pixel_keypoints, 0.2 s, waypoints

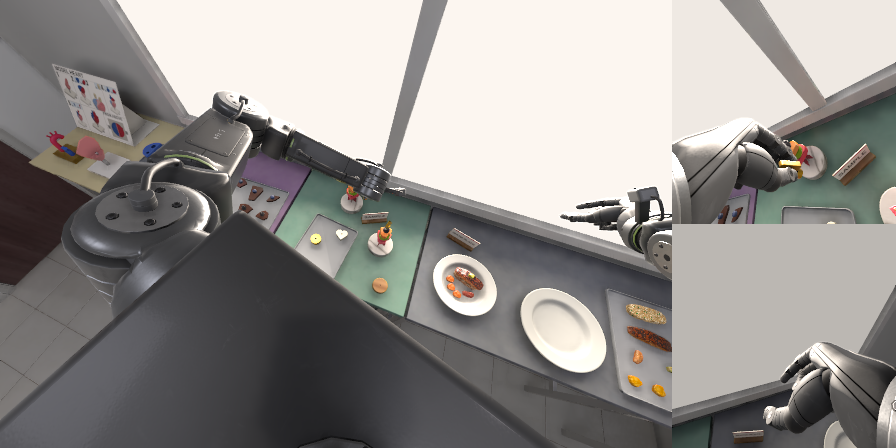R 486 -26 466, -26 -6 96, 88 -41 22, 21, tips 13 16 104, 13 63 105, 5 37 63, -9 34 55, -18 32 50. L 93 -94 721, 0 48 88, 1 88 -48, 2, tips 13 -33 105, 21 -46 106, 6 -49 105, -9 -36 47, -18 -35 43. Base. Head 37 62. Camera 820, 0 -47 -88

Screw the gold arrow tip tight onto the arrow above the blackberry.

R836481500729486498744472501t500500500i500500500m500500500r500500500l500500500 L530406521527448521525443515t502488495i498507497m498505497r501501501l501501501 B500499500
